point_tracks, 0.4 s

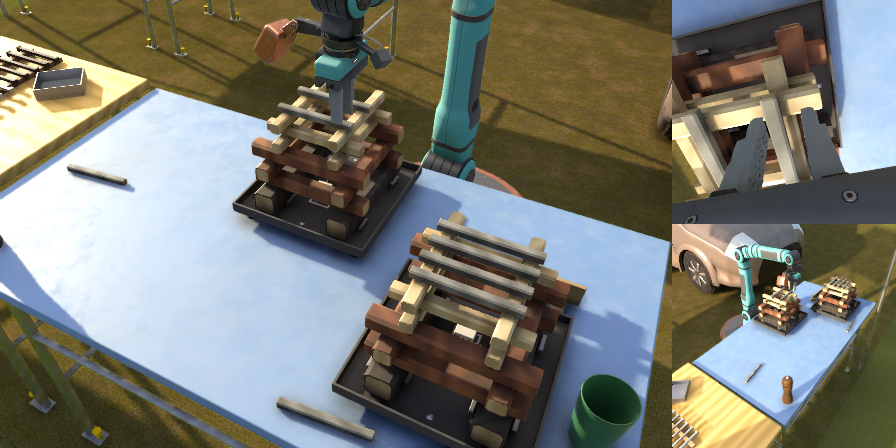R 11 -205 1056, 1 73 68, -47 60 -65, 29. Base. Camera 849, -1 -73 -68
0: (341.0, 49.4, 0.975)
1: (347.1, 104.7, 1.072)
2: (334.6, 117.5, 1.040)
base: (0.000, 0.000, 0.000)

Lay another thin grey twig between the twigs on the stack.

0: (335.6, 76.5, 0.896)
1: (341.3, 135.3, 0.991)
2: (328.2, 149.4, 0.958)
